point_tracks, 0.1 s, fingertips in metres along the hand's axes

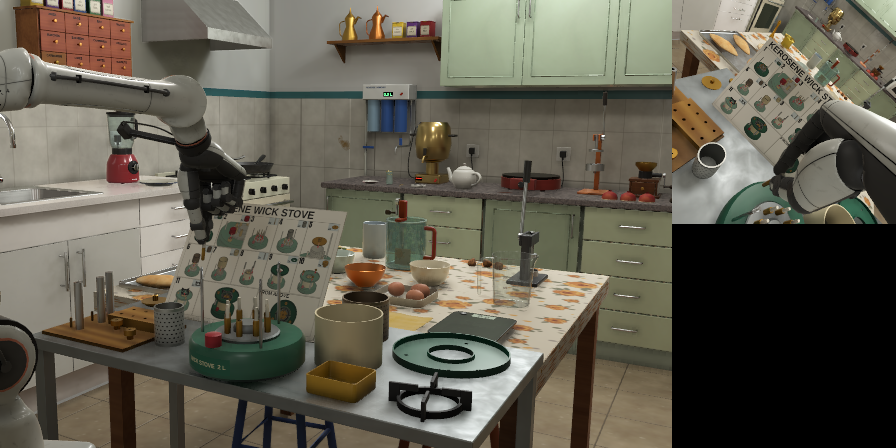R -258 17 1389, -1 98 19, 25 -19 95, 0, tips 21 55 176, 24 77 177, 9 64 89, -14 60 80, -31 59 72. Base. Camera 483, 1 -99 -15
0: (201.3, 170.7, 1.366)
1: (200.8, 232.7, 1.380)
2: (205.2, 230.7, 1.399)
3 thumb: (0.021, 0.055, 0.176)
4 index: (0.024, 0.077, 0.177)
5 middle: (0.009, 0.064, 0.089)
6 ring: (-0.014, 0.060, 0.080)
7 little: (-0.031, 0.059, 0.072)
base: (0.000, 0.000, 0.000)

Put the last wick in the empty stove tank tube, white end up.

0: (216.6, 165.2, 1.329)
1: (215.8, 229.1, 1.341)
2: (220.2, 227.2, 1.360)
3 thumb: (0.022, 0.068, 0.171)
4 index: (0.026, 0.063, 0.172)
5 middle: (0.009, 0.063, 0.090)
6 ring: (-0.014, 0.061, 0.079)
7 little: (-0.030, 0.059, 0.073)
